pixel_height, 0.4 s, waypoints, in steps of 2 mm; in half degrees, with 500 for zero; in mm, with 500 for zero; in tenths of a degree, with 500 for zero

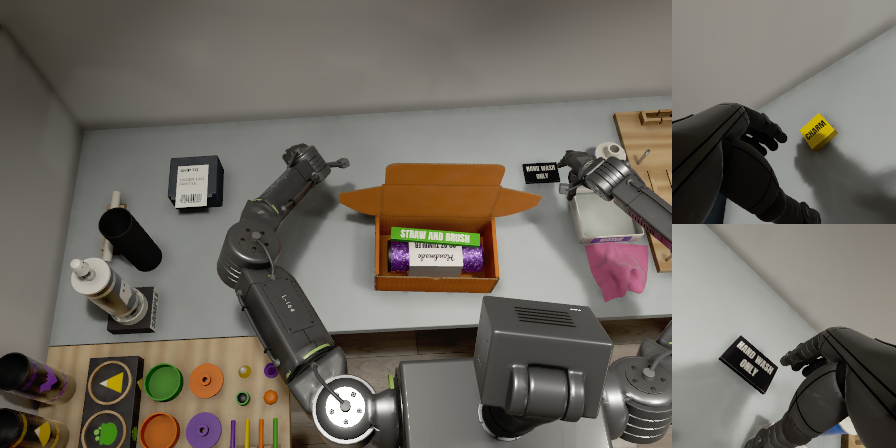R 478 1234 673, 0 100 0, -5 0 100, 76, tips 13 -6 104, 18 81 107, 3 85 105, -10 85 102, -23 85 88. L -128 1233 713, 0 100 0, 37 0 -93, 68, tips 12 1 105, 17 -79 105, 3 -79 106, -10 -80 102, -23 -79 90. Base. Camera 2113, -4 91 42, 100 5 0

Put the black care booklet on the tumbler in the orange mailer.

R565178439500500500501i500503499m500500500r500500500l500501500 L306169439500500500499t500499500i500500500m500500500r500500500l499498499 B547518490
